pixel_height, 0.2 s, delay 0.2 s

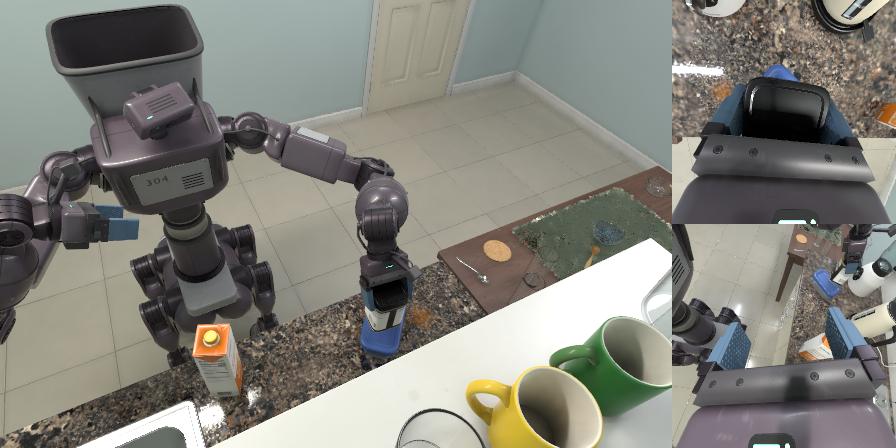R -377 601 536, 77 46 45, 63 -39 -67, 94. L 153 789 504, 18 86 -48, -94 0 -34, 81. Camera 1007, 3 74 67, 100 -5 0

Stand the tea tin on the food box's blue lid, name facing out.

R122221406 L390300169500489500497
